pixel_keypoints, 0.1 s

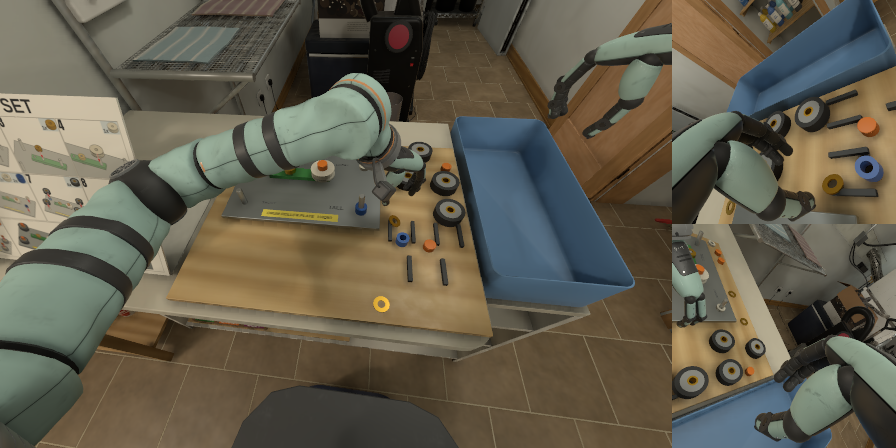R 306 -135 326, 3 57 82, -39 -75 54, 34, tips 12 16 105, 18 62 105, 3 62 105. L 112 -53 457, 2 57 82, -87 42 -26, 40, tips 13 -13 104, 18 -66 105, 4 -66 105. Base. Head 7 42. Camera 444, -3 -57 -82

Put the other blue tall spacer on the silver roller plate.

R835159500t500500500i500499500m500500500 L583391490555488480577456503t500500500i500500500m500500500 B500500500
